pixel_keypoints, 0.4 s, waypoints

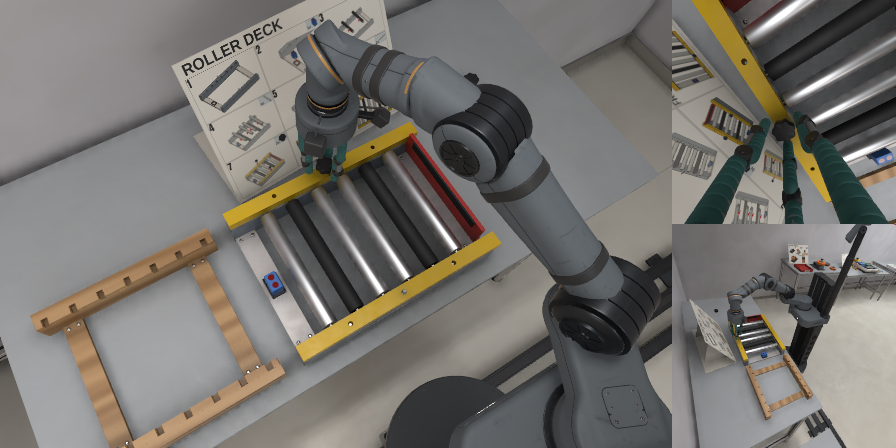R -22 -112 957, -5 39 92, 68 69 -26, 43. Base. Camera 1783, 5 -39 -92

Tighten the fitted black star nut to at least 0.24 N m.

R489358501471411490505411511
